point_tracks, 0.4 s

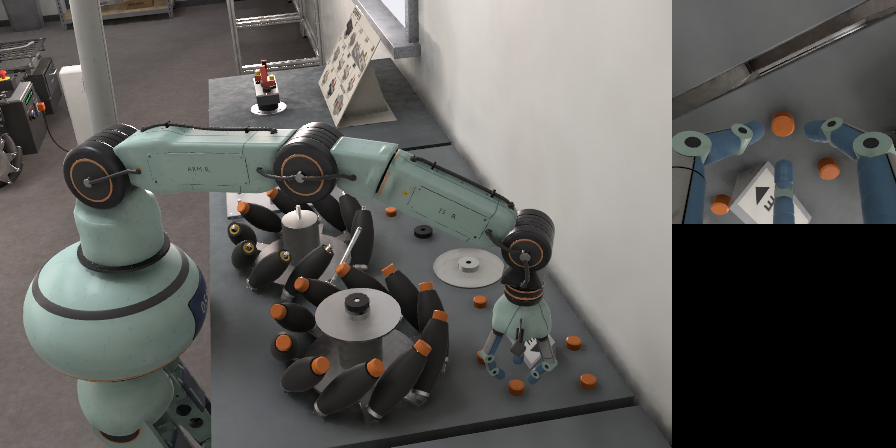R 301 239 1221, 6 86 51, -70 -33 64, 40, tips 0 -29 146, 25 15 146, -24 13 147. Base. Camera 895, -7 -86 -51
0: (521.2, 309.4, 1.160)
1: (531.9, 375.3, 1.202)
2: (500.9, 358.7, 1.240)
3: (0.000, -0.029, 0.146)
4: (0.025, 0.015, 0.146)
5: (-0.024, 0.013, 0.147)
base: (0.000, 0.000, 0.000)

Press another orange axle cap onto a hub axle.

0: (520.9, 312.8, 1.162)
1: (529.5, 377.3, 1.207)
2: (502.8, 362.9, 1.240)
3: (0.000, -0.027, 0.147)
4: (0.023, 0.013, 0.146)
5: (-0.023, 0.013, 0.146)
